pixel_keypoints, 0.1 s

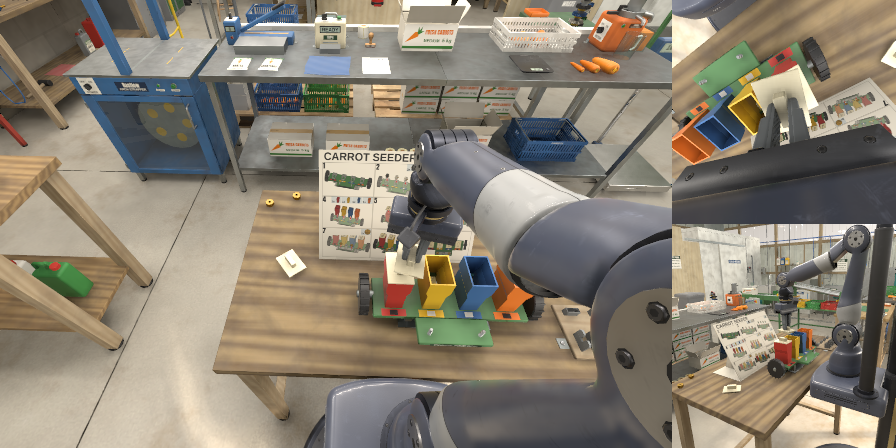R 144 57 571, -1 66 75, -96 -21 17, 13. Base. Camera 716, 0 -65 -76

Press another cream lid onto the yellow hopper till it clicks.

R618470508604537510593535503
